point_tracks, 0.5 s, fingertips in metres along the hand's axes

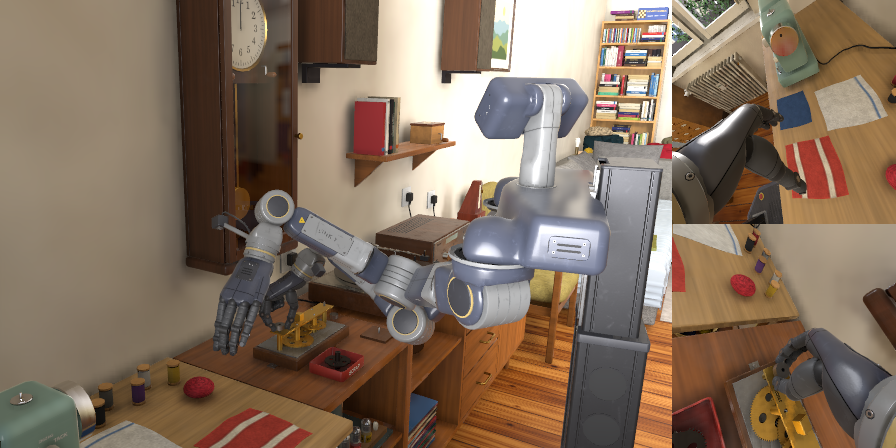R -141 254 1517, -2 97 23, -99 2 -16, 18, tips 14 29 124, 24 62 125, 6 63 125, -10 43 56, -22 42 51. L -187 197 1124, -9 92 37, 32 -32 89, 96, tips 15 12 123, 21 -106 124, 4 -106 125, -13 -107 122, -28 -104 102. Base. Camera 709, 2 -97 -24
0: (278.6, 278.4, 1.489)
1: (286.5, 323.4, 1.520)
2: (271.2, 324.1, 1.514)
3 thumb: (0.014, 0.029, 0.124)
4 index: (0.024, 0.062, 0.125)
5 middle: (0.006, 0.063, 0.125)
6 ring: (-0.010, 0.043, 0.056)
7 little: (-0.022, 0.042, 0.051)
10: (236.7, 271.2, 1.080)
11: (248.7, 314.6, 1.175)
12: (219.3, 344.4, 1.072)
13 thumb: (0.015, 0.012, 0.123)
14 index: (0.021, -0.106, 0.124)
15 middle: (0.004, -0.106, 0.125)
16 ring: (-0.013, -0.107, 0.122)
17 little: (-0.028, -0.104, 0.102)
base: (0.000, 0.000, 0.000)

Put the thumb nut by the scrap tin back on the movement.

0: (278.2, 279.0, 1.490)
1: (281.3, 325.7, 1.509)
2: (276.0, 322.8, 1.526)
3 thumb: (0.016, 0.048, 0.118)
4 index: (0.022, 0.056, 0.123)
5 middle: (0.006, 0.055, 0.122)
6 ring: (-0.011, 0.043, 0.056)
7 little: (-0.021, 0.041, 0.051)
10: (236.4, 271.3, 1.080)
11: (248.5, 314.6, 1.176)
12: (219.0, 344.5, 1.073)
